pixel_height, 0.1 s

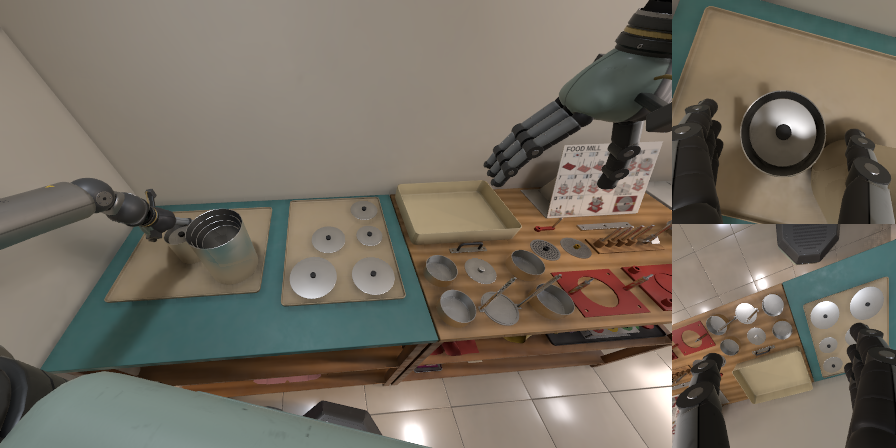R 311 205 287, 0 100 0, -98 0 18, 126, tips 0 -75 145, 23 74 147, 0 74 147, -23 74 147. L -537 605 531, -12 87 49, 97 -1 25, 126, tips 0 75 145, 23 -74 147, 0 -73 147, -23 -74 147. Base. Camera 754, 0 74 67, 100 0 0

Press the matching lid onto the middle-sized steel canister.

R551172549500500500500t500500500i500500500m500500500 L171223172500500500494t500494500i500507500m500506500r500507500 B500500500
